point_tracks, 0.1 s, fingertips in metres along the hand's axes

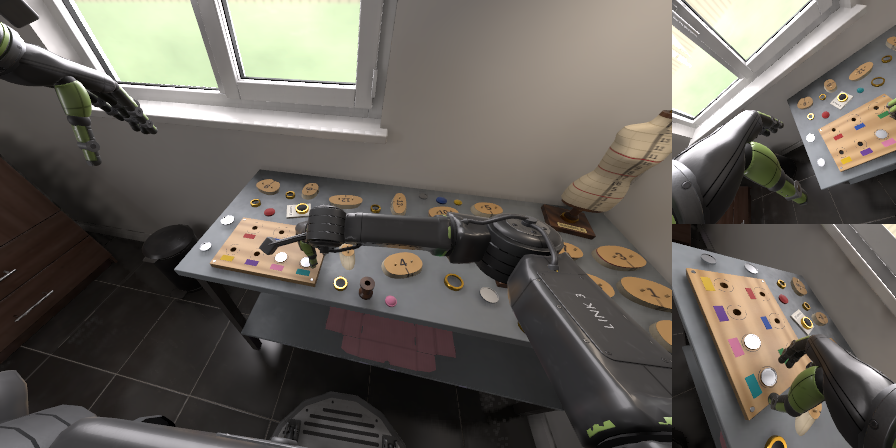R -71 80 589, -1 71 70, -38 -65 66, 49, tips 15 15 124, 24 78 125, 6 79 125, -10 40 66, -21 39 59. L -362 -141 381, 0 71 70, -13 70 -71, 96, tips 15 12 123, 21 -106 124, 4 -106 125, -13 -107 122, -28 -104 102. Base. Head 7 45. Camera 529, 0 -71 -70
0: (303.8, 220.6, 0.505)
1: (312.0, 263.5, 0.567)
2: (304.2, 244.2, 0.611)
3 thumb: (0.015, 0.015, 0.124)
4 index: (0.024, 0.078, 0.125)
5 middle: (0.006, 0.079, 0.125)
6 ring: (-0.010, 0.040, 0.066)
7 little: (-0.021, 0.039, 0.059)
10: (62.2, 51.9, 0.297)
11: (92.1, 156.5, 0.340)
12: (147.0, 126.6, 0.422)
13 thumb: (0.015, 0.012, 0.123)
14 index: (0.021, -0.106, 0.124)
15 middle: (0.004, -0.106, 0.125)
16 ring: (-0.013, -0.107, 0.122)
17 little: (-0.028, -0.104, 0.102)
base: (0.000, 0.000, 0.000)
head: (0.128, 0.779)

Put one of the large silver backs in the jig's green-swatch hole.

0: (322.8, 216.8, 0.496)
1: (328.5, 260.9, 0.558)
2: (320.4, 241.2, 0.604)
10: (62.5, 51.7, 0.297)
11: (92.3, 156.4, 0.340)
12: (147.2, 126.4, 0.422)
